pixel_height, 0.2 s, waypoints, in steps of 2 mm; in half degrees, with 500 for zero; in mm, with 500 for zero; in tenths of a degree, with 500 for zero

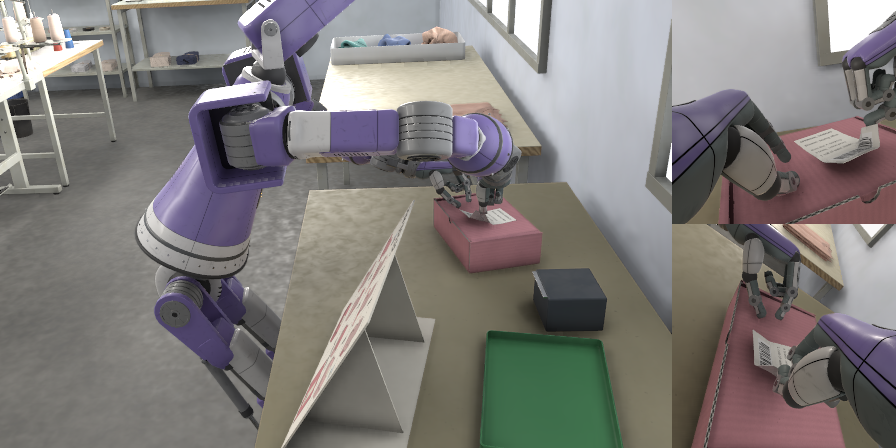R 308 669 1419, 1 100 3, 17 -3 99, 0, tips 23 61 110, 21 42 63, 6 40 64, -10 38 59. L 275 681 1546, 45 76 -47, -88 45 -12, 4, tips 15 -33 124, 15 -61 126, 6 -44 74, -10 -40 66. Base. Camera 1579, -2 43 90, 100 5 0

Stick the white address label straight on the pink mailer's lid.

R485215455t500502499i500499501m500499500r500500500 L460203444501500501529t488529500i500496500m500500499r500500500 B500500500
